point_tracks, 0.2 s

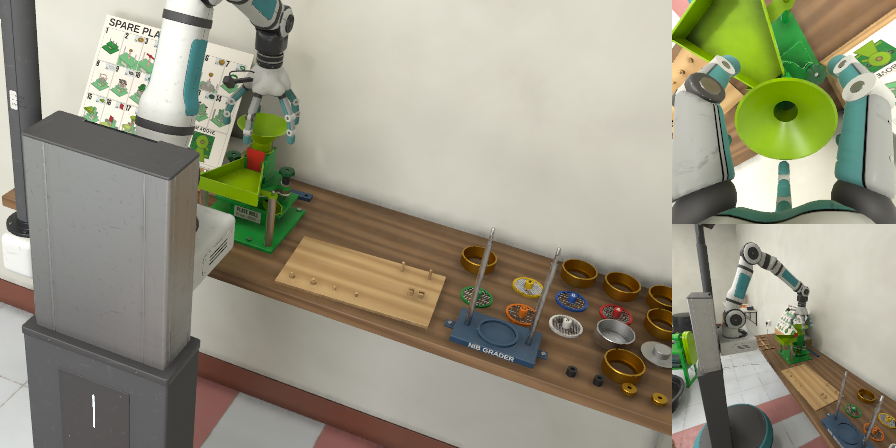R -167 -230 1948, -13 83 54, 36 -47 81, 151, tips 0 -84 147, 80 -26 147, 49 67 147, -49 68 146, -80 -26 147. Base. Camera 1119, 13 -84 -53
0: (267.2, 75.1, 1.883)
1: (246.0, 137.6, 1.879)
2: (277.9, 110.0, 2.017)
3: (0.000, -0.084, 0.147)
4: (0.080, -0.026, 0.147)
5: (0.049, 0.067, 0.147)
6: (-0.049, 0.068, 0.146)
7: (-0.080, -0.026, 0.147)
base: (0.000, 0.000, 0.000)

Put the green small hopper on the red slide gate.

0: (266.6, 63.8, 1.859)
1: (245.1, 127.0, 1.855)
2: (277.5, 99.9, 1.993)
4: (0.080, -0.026, 0.146)
5: (0.049, 0.068, 0.147)
7: (-0.080, -0.027, 0.147)
